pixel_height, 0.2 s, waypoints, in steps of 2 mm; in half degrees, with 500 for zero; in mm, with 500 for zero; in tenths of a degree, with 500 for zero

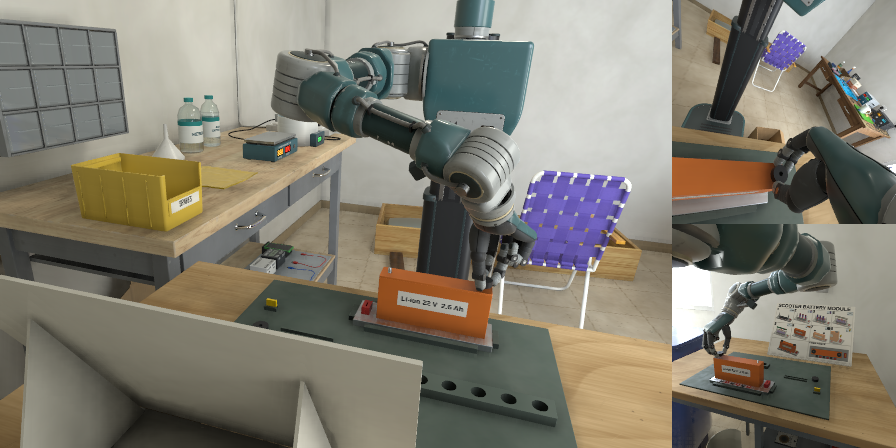R 243 314 627, -1 100 0, 71 1 71, 17, tips 12 29 124, 25 61 126, 6 60 125, -9 41 57, -21 41 52. Base. Camera 1250, 1 35 94, 100 -4 0

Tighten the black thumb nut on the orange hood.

R484277468499555499485t505516495i498491497m500494498r499501499l500500500
